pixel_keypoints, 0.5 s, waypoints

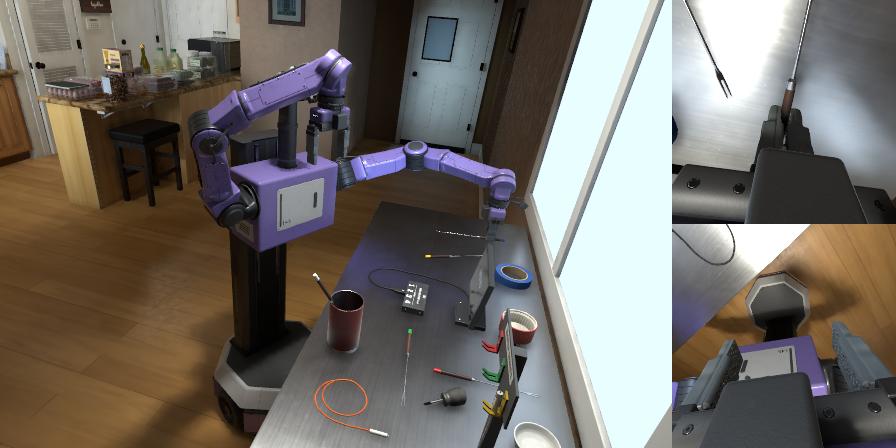R -22 -177 1083, -7 89 46, -72 27 -64, 94. L 556 46 1509, -4 90 44, 24 -42 88, 8. Base. Camera 735, 7 -89 -46

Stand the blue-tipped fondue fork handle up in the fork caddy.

R493327500 L651429398652485372651486377 B500500500
